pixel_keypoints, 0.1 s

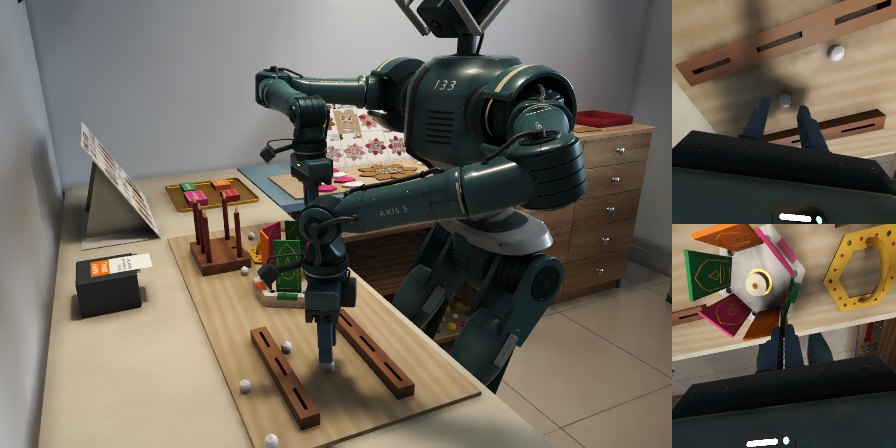R -50 -21 1111, 2 94 34, -41 -30 86, 5. L -13 190 831, 2 94 34, 10 -34 93, 38. Base. Camera 1294, -1 -94 -34

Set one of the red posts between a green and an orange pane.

R473400500478488496472481505 L489577500
